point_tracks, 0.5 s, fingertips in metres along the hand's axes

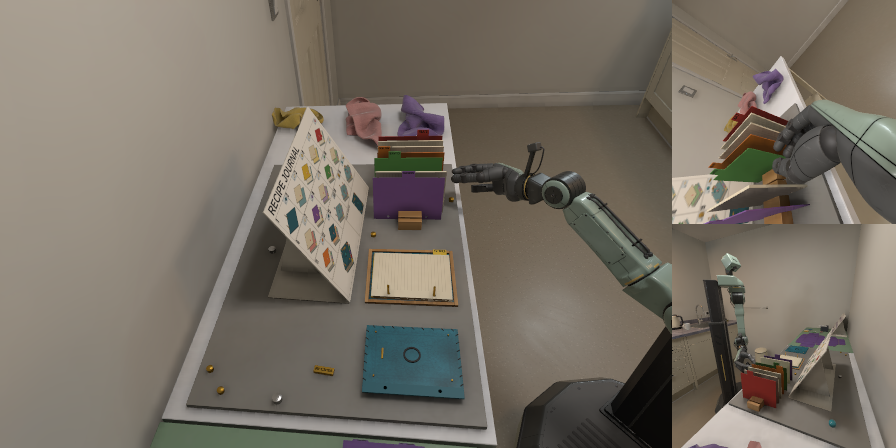R 321 -123 1161, -94 2 34, 33 -27 91, 10, tips 19 42 148, 31 71 150, 8 71 150, -14 48 80. Base. Camera 817, -8 -74 -67
0: (507.2, 173.3, 1.120)
1: (457.5, 176.8, 1.148)
2: (458.4, 174.8, 1.175)
3 thumb: (0.019, 0.042, 0.148)
4 index: (0.031, 0.071, 0.150)
5 middle: (0.008, 0.071, 0.150)
6 ring: (-0.014, 0.048, 0.080)
base: (0.000, 0.000, 0.000)

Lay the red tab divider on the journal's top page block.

0: (502.7, 154.4, 1.181)
1: (455.7, 155.5, 1.204)
2: (456.3, 151.0, 1.227)
6 ring: (-0.014, 0.049, 0.080)
